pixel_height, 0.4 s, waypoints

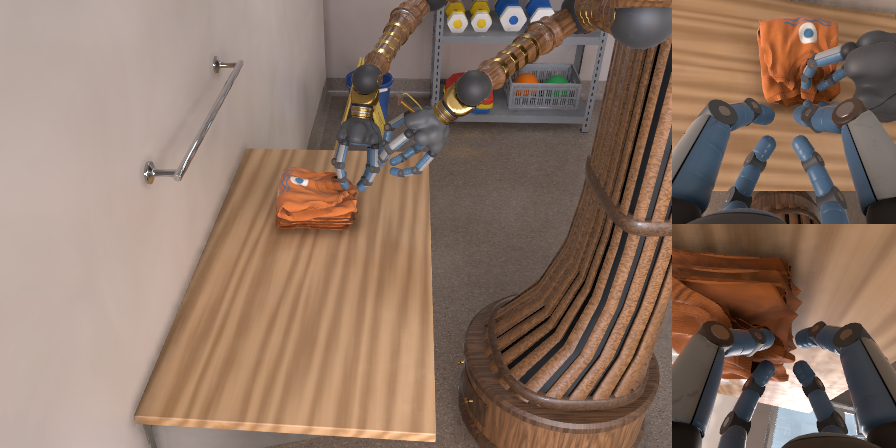R 18 994 1613, -15 89 -42, 76 -17 -63, 39, tips 0 -29 178, 30 1 179, 0 30 179, -30 0 179. L 112 871 1519, -67 73 13, -48 -55 69, 36, tips 0 28 179, 28 0 179, 0 -28 179, -28 0 179. Base. Camera 1080, -2 57 82, 100 3 0

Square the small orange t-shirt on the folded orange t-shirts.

R352183084500500500492t500504501i496499500m500495500r505500500 L389160209500500500501t500501500i501500500m500500500r500500500 B500500500
